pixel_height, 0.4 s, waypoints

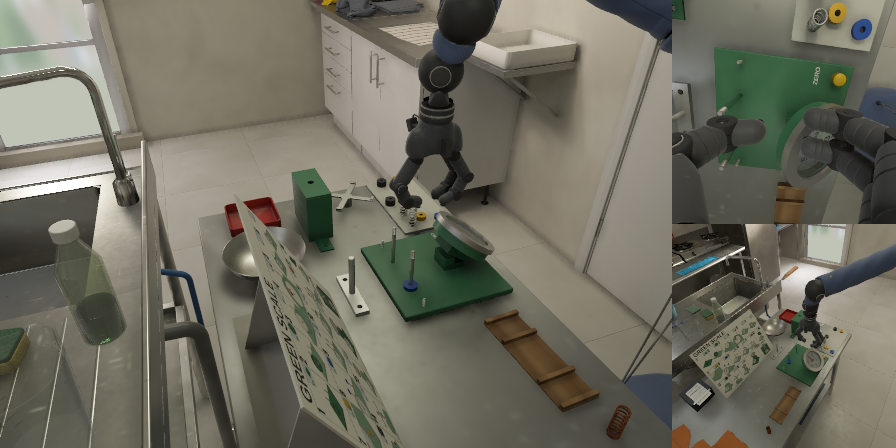R 169 511 836, -1 100 0, 92 1 38, 32, tips 0 -28 158, 15 27 160, -15 27 160. Base. Camera 650, -2 55 83, 100 3 0

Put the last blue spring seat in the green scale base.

R439197073500456499499t500500500i500500500m500499500 B500500500
